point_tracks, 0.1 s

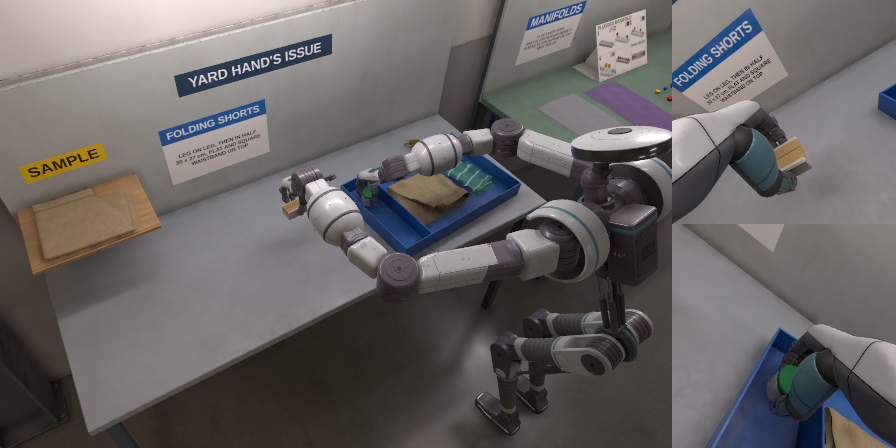R 127 -113 2092, -3 68 73, -59 -60 54, 45, tips 22 22 154, 30 86 154, 6 89 154. L -146 -70 1865, -2 67 74, 59 61 -53, 45, tips 20 -23 153, 30 -89 154, 6 -89 155. Base. Camera 2328, 2 -68 -73
0: (368.0, 173.4, 2.004)
1: (370.9, 200.0, 2.075)
2: (361.0, 190.9, 2.110)
3: (0.022, 0.022, 0.154)
4: (0.030, 0.086, 0.154)
5: (0.006, 0.089, 0.154)
10: (293.7, 179.8, 1.776)
11: (299.9, 209.2, 1.848)
12: (290.1, 198.7, 1.883)
13: (0.020, -0.023, 0.153)
14: (0.030, -0.089, 0.154)
15: (0.006, -0.089, 0.155)
base: (0.000, 0.000, 0.000)

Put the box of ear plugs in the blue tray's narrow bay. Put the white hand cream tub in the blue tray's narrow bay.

0: (368.0, 174.0, 2.006)
1: (369.7, 199.5, 2.081)
2: (362.1, 192.4, 2.108)
3: (0.023, 0.030, 0.153)
4: (0.030, 0.082, 0.154)
5: (0.007, 0.085, 0.153)
10: (293.7, 179.8, 1.776)
11: (298.8, 208.0, 1.851)
12: (291.2, 199.9, 1.879)
13: (0.020, -0.031, 0.152)
14: (0.030, -0.084, 0.154)
15: (0.006, -0.086, 0.154)
